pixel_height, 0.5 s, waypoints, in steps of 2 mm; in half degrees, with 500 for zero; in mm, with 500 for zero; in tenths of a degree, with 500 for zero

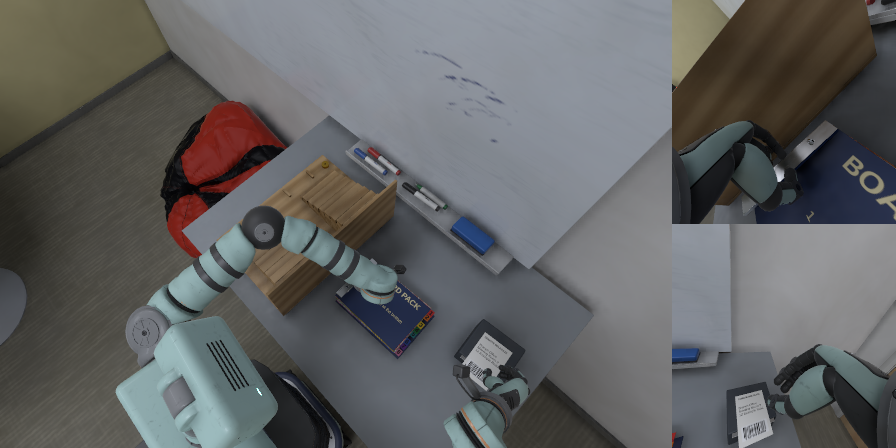R 243 838 95, -4 87 50, 100 0 7, 13, tips 12 26 104, 18 52 105, 3 52 105. L -24 1060 367, 2 100 -1, 69 -2 -72, 8, tips 15 -24 91, 15 -52 91, 5 -37 53. Base. Camera 1872, -7 89 45, 100 8 0

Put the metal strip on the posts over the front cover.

R495371517500500500499t500500500i500500500m500500500 L356277405502497497492t499495497i501505497m500500500 B500500500
